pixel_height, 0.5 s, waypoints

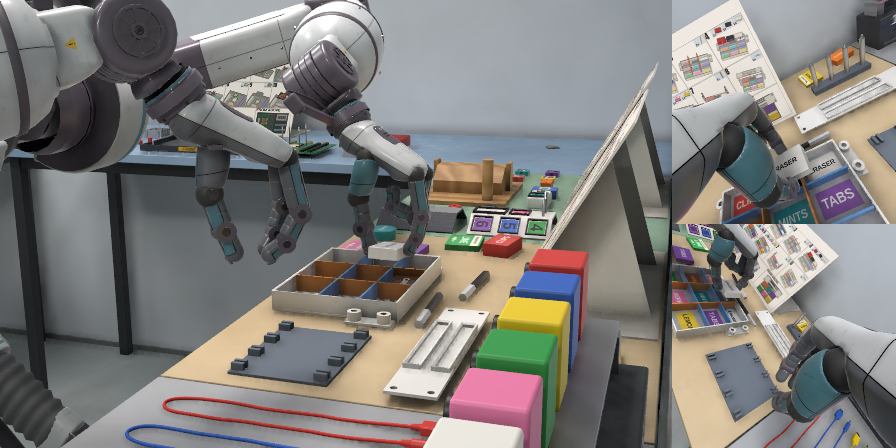R -96 252 964, 1 100 0, 97 -1 25, 16, tips 21 40 154, 30 76 154, 6 76 155. L 71 320 1224, -3 99 -13, -94 1 34, 22, tips 21 -28 153, 23 -84 154, 9 -56 78. Base. Camera 406, 0 23 97, 100 2 0

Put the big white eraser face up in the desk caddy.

R249243154499501500501t500499500m500500500 L385265066497501500485t501486497i502513497m500500500 B500499500
